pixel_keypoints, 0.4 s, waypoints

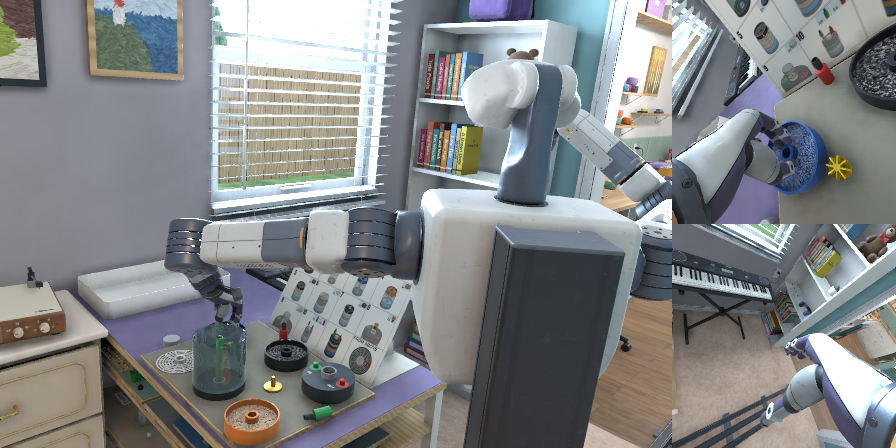R 479 -104 1366, -7 96 26, 4 -26 97, 96, tips 15 -12 123, 21 106 124, 4 106 125, -13 107 122, -28 104 102. L -297 282 1438, -19 93 32, -50 19 -84, 22, tips 15 -28 124, 23 -65 125, 6 -65 125, -10 -40 63, -21 -39 57. Camera 710, 7 -96 -26

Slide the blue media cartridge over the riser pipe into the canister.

R692368500692444500678432500 L395556471386620478394616469t501492499i500504500m500505498r500500496l500500497
